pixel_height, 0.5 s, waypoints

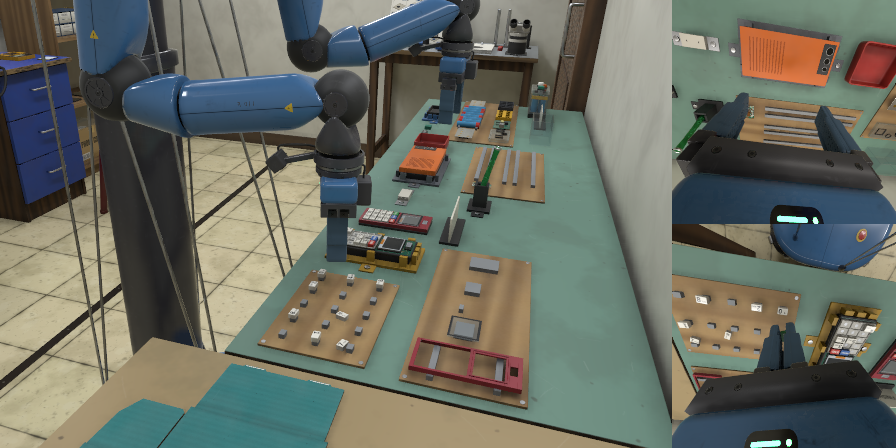R 8 390 745, -1 100 -1, -1 1 100, 8. L 257 303 1243, 0 100 0, 36 0 93, 94. Base. Camera 440, 1 42 91, 100 -2 0

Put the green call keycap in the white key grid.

R357234051501615499492 L449112137 B500500500
